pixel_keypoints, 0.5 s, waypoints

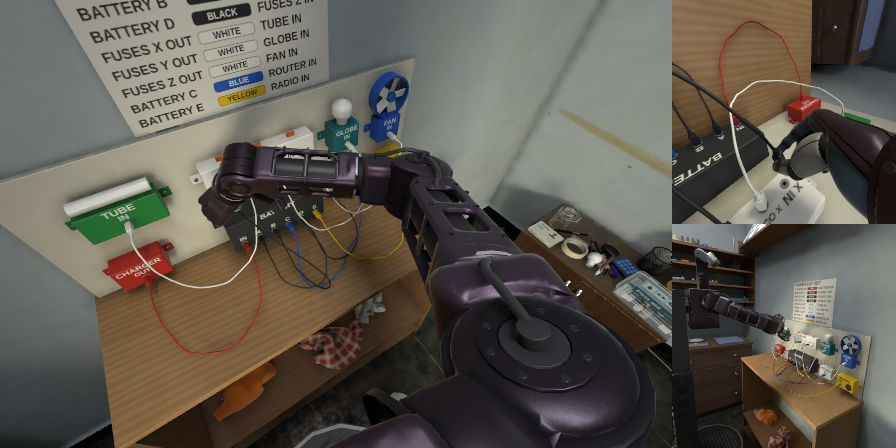R -219 -35 645, -9 -16 98, -72 69 4, 1, tips 9 29 104, 14 49 106, 6 37 55, -9 35 49, -18 35 45. Base. Head -37 50. Camera 1499, 0 -64 -77

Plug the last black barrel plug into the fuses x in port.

R367475521395461517389468518t502506499i501494498m500500500r500500500l500500500 B500500500
